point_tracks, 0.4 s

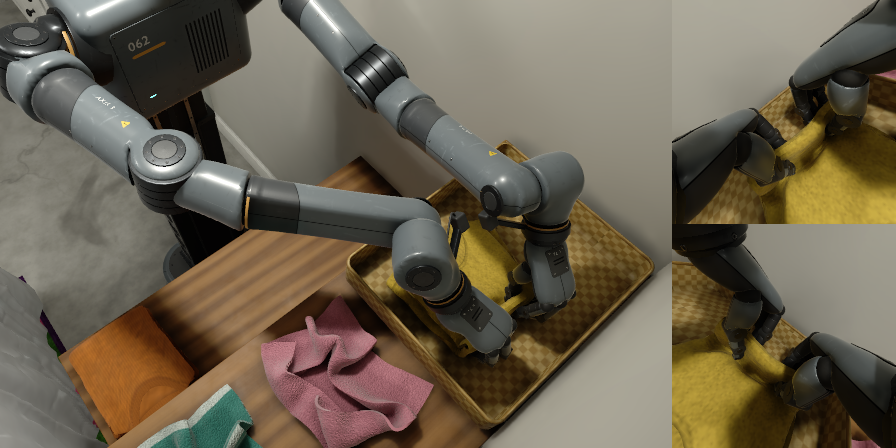R 221 165 814, 11 41 91, 78 53 -33, 4, tips 18 40 122, 25 60 124, 6 61 123, -13 57 121. L 285 128 840, -19 50 85, -46 -81 37, 3, tips 16 -34 124, 24 -53 125, 6 -54 125, -13 -49 122. Base. Camera 2010, 2 -49 -87
0: (491.5, 310.2, 0.705)
1: (472.3, 326.0, 0.818)
2: (486.0, 335.3, 0.810)
3: (0.018, 0.040, 0.122)
4: (0.025, 0.060, 0.124)
5: (0.006, 0.061, 0.123)
6: (-0.013, 0.057, 0.121)
10: (556.7, 271.9, 0.739)
11: (511.4, 297.5, 0.845)
12: (519.9, 310.0, 0.836)
13: (0.016, -0.034, 0.124)
14: (0.024, -0.053, 0.125)
15: (0.006, -0.054, 0.125)
16: (-0.013, -0.049, 0.122)
base: (0.000, 0.000, 0.000)

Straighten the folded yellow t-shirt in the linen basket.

0: (491.6, 306.6, 0.700)
1: (474.1, 324.5, 0.812)
2: (485.6, 332.3, 0.805)
3: (0.020, 0.057, 0.115)
4: (0.024, 0.046, 0.120)
5: (0.006, 0.056, 0.122)
6: (-0.013, 0.055, 0.121)
10: (556.5, 266.9, 0.736)
11: (512.5, 295.9, 0.840)
12: (520.1, 306.8, 0.832)
13: (0.020, -0.062, 0.114)
14: (0.023, -0.038, 0.118)
15: (0.006, -0.044, 0.121)
16: (-0.013, -0.048, 0.121)
